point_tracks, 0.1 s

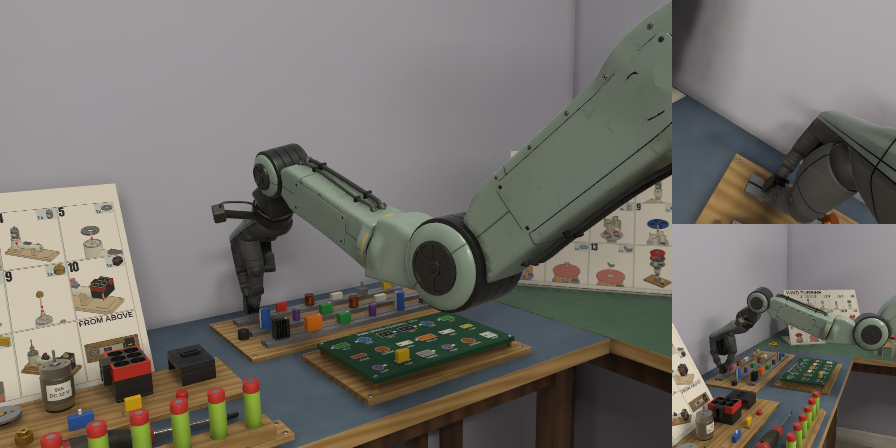R -147 121 1038, 1 97 23, -43 -20 88, 2, tips 20 40 148, 22 70 150, 8 52 86, -13 48 76. Base. Camera 1104, -4 -98 -18
0: (247.5, 225.8, 1.010)
1: (252.4, 295.0, 1.028)
2: (248.5, 291.2, 1.047)
3: (0.020, 0.040, 0.148)
4: (0.022, 0.070, 0.150)
5: (0.008, 0.052, 0.086)
6: (-0.013, 0.048, 0.076)
base: (0.000, 0.000, 0.000)

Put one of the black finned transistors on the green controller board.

0: (260.3, 216.5, 0.997)
1: (264.9, 286.6, 1.016)
2: (261.1, 283.2, 1.034)
3: (0.021, 0.052, 0.144)
4: (0.024, 0.058, 0.147)
5: (0.008, 0.052, 0.082)
6: (-0.013, 0.048, 0.074)
